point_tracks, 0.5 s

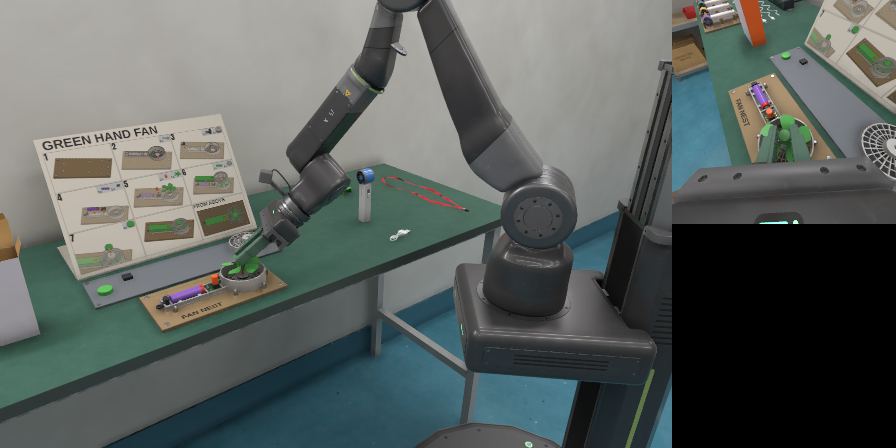R -185 62 1005, -75 65 11, -22 -40 89, 17. Base. Camera 1335, 0 -91 -41
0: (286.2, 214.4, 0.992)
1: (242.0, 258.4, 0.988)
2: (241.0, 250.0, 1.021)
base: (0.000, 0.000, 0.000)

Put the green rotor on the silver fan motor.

0: (286.1, 215.7, 0.993)
1: (241.8, 257.7, 0.997)
2: (241.2, 253.2, 1.015)
